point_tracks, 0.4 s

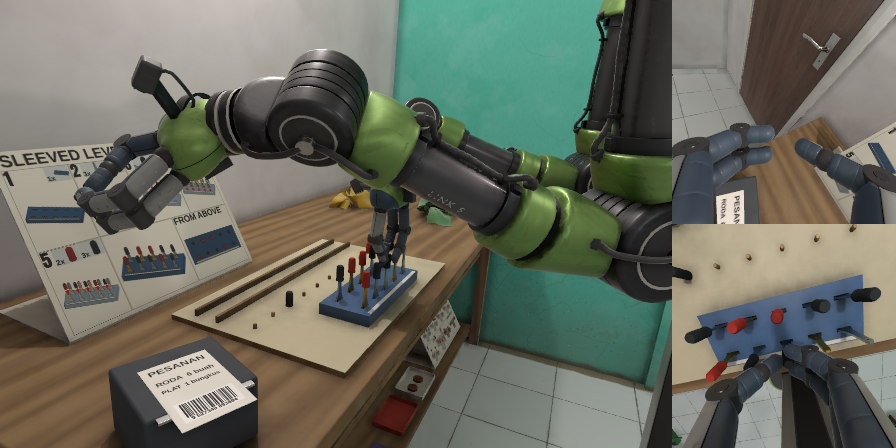R 90 53 823, -4 96 27, 59 -20 78, 2, tips 0 -9 145, 12 9 146, -12 11 147. L -233 -23 431, -86 51 -6, -38 -55 74, 20, tips 0 19 130, 12 -18 131, -12 -18 130. Base. Camera 364, 4 -96 -27
0: (389.9, 186.7, 0.791)
1: (382.1, 254.6, 0.814)
2: (388.5, 251.5, 0.832)
3: (0.000, -0.009, 0.145)
4: (0.012, 0.009, 0.146)
5: (-0.012, 0.011, 0.147)
10: (198.5, 134.5, 0.439)
11: (86.1, 188.0, 0.446)
12: (85.2, 209.6, 0.417)
13: (0.000, 0.019, 0.130)
14: (0.012, -0.018, 0.131)
15: (-0.012, -0.018, 0.130)
base: (0.000, 0.000, 0.000)

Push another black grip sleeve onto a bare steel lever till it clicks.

0: (390.8, 181.1, 0.792)
1: (381.3, 250.3, 0.808)
2: (391.2, 244.9, 0.840)
3: (0.000, -0.019, 0.145)
4: (0.012, 0.019, 0.146)
5: (-0.012, 0.021, 0.147)
10: (198.6, 134.5, 0.439)
11: (86.2, 187.8, 0.446)
12: (85.3, 209.6, 0.416)
